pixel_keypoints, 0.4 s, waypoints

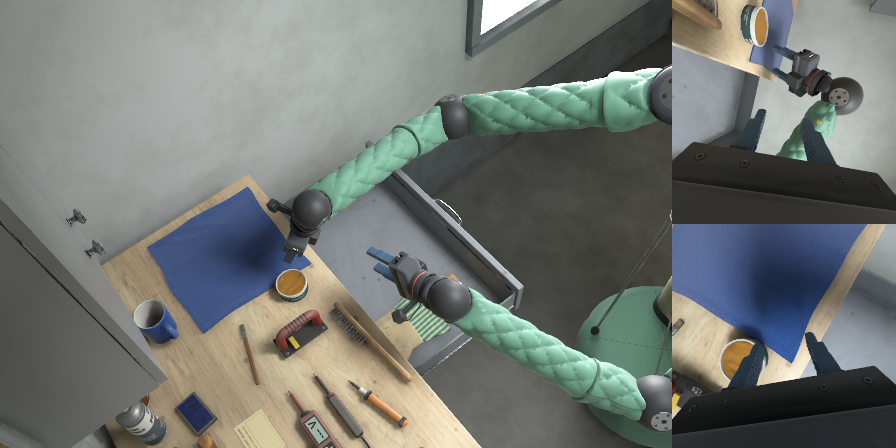R -110 59 1672, -26 45 85, 24 -83 51, 58. L 92 82 1510, -68 -36 63, -30 -65 -69, 50. Camera 2376, -12 -55 -83

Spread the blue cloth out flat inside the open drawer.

R454511523 L579585500
